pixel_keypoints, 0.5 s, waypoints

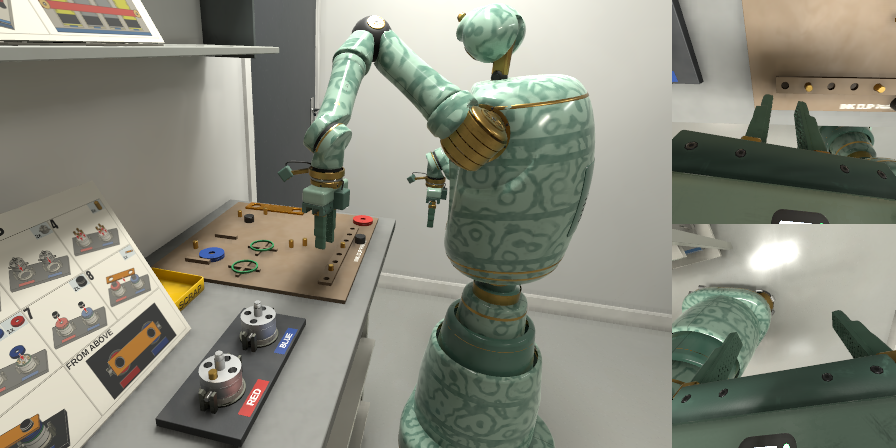R 340 -23 1530, -3 92 39, 22 -38 90, 110. L -23 32 877, -4 92 38, 44 -33 84, 28. Base. Camera 1331, 3 -92 -39

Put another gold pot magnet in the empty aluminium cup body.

R597442500 L497460562503534554487543565 B500500500
